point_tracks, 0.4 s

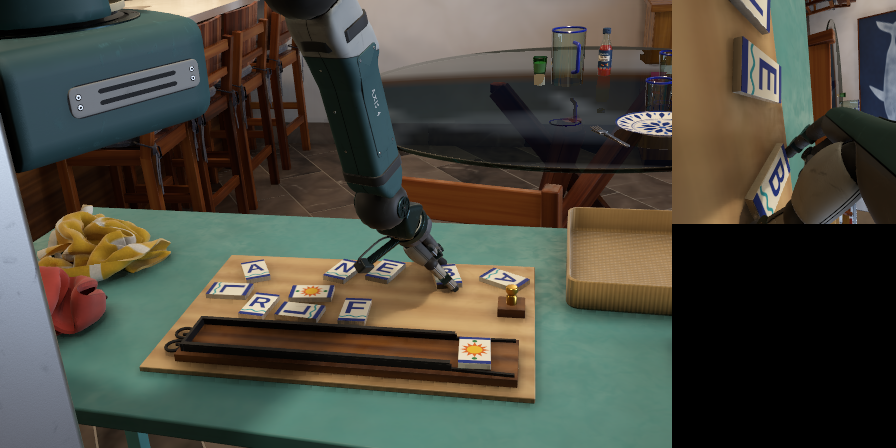R 180 80 1245, 64 69 33, -5 -38 92, 51, tips 13 1 124, 14 92 125, 6 43 67. Base. Camera 590, -7 -92 -39
0: (399.2, 220.9, 1.206)
1: (448.1, 280.9, 1.212)
2: (440.0, 261.8, 1.278)
3: (0.013, 0.001, 0.124)
4: (0.014, 0.092, 0.125)
5: (0.006, 0.043, 0.067)
base: (0.000, 0.000, 0.000)

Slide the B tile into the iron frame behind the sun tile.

0: (401.6, 207.6, 1.199)
1: (447.7, 270.9, 1.204)
2: (440.8, 251.6, 1.271)
3: (0.014, 0.001, 0.124)
4: (0.014, 0.094, 0.125)
5: (0.006, 0.043, 0.072)
